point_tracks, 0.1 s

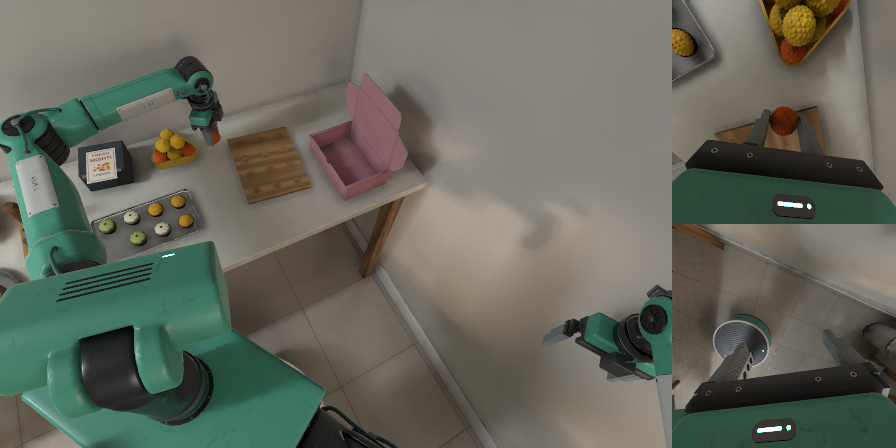R 445 242 673, -9 51 86, 86 47 -19, 110. L -365 -261 1095, -7 50 86, 9 -86 51, 40. Base. Camera 1785, 9 -51 -86
0: (631.3, 340.6, 0.571)
1: (545.5, 337.3, 0.686)
2: (616.2, 375.8, 0.661)
10: (201.8, 102.9, 0.991)
11: (213.9, 127.3, 1.110)
12: (208.6, 142.3, 1.079)
base: (0.000, 0.000, 0.000)

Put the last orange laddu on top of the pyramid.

0: (631.3, 340.6, 0.571)
1: (545.5, 337.3, 0.686)
2: (616.3, 375.8, 0.661)
10: (181.0, 96.7, 0.978)
11: (195.4, 122.1, 1.096)
12: (189.8, 136.8, 1.067)
